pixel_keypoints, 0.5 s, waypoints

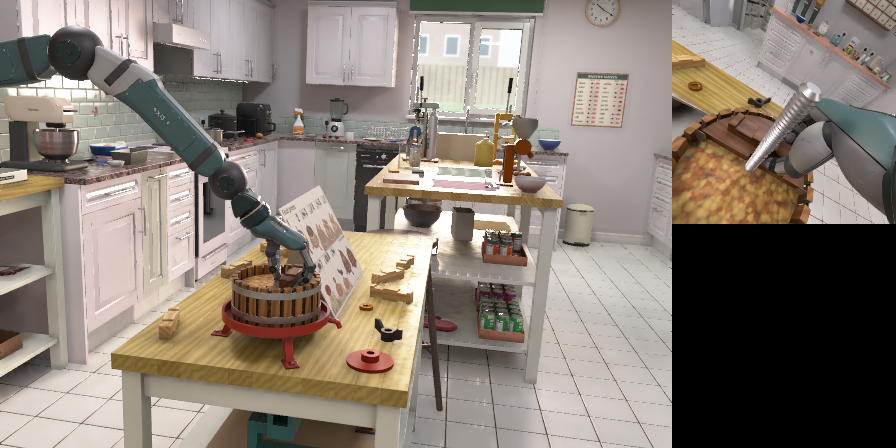R -97 108 1260, 0 91 42, 97 10 -21, 36, tips 15 22 124, 21 72 125, 4 74 125. Base. Camera 531, 4 -98 -21

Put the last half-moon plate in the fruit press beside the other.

R450480489441557489464561490t500500500i500501500m500498501 B500500500
